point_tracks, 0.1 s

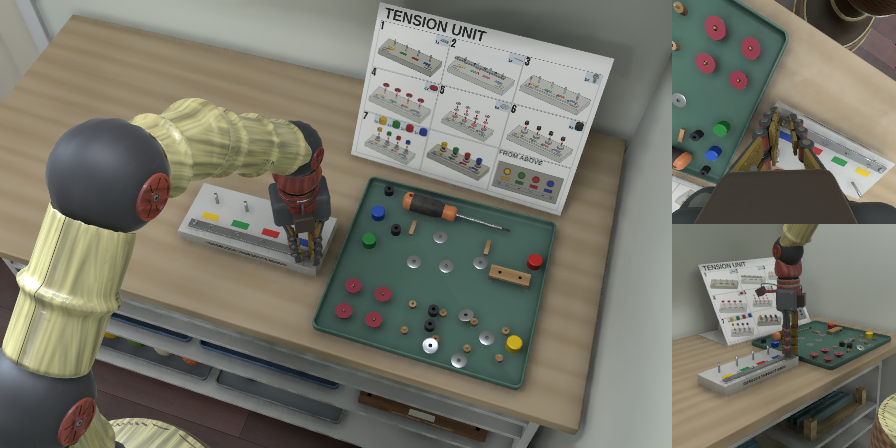R -53 48 1300, 2 56 83, -98 18 -9, 15. Camera 1153, -3 -56 -83
0: (300.2, 210.8, 1.201)
1: (314.3, 248.6, 1.302)
2: (294.7, 252.2, 1.299)

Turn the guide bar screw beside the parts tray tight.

0: (302.1, 210.1, 1.202)
1: (313.9, 243.8, 1.307)
2: (298.3, 254.9, 1.295)
